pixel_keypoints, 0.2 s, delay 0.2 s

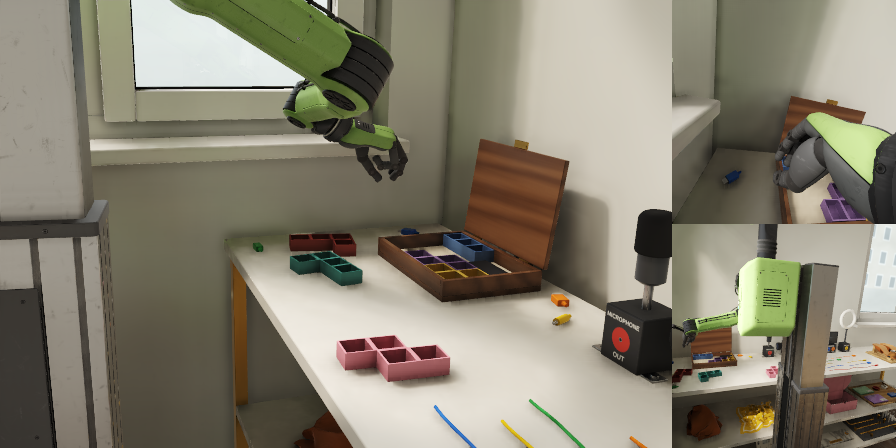R 96 -100 1370, 26 77 58, 96 -24 -11, 13, tips 15 33 124, 24 61 125, 6 61 126, -10 40 66. Base. Camera 1154, 2 -97 -25

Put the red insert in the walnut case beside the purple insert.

R523363503527448493544443494t500500500i500500500m500500500r500500500 B500500500
